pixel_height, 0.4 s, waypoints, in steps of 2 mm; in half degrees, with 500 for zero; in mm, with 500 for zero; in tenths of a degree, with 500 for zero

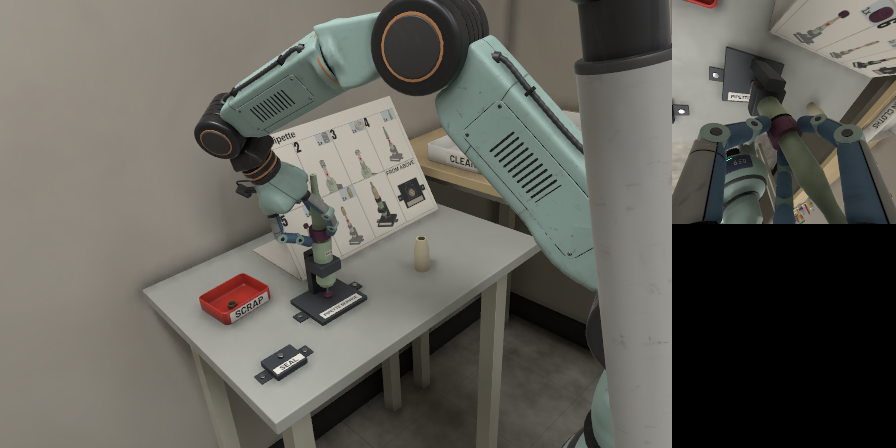R -75 433 826, 44 87 24, 76 -50 42, 35, tips 0 -25 145, 21 14 146, -22 13 146. Base. Camera 1351, -4 46 89, 100 10 0

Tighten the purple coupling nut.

R317228459501571500485t500510497i482492491m518494493 B500500500
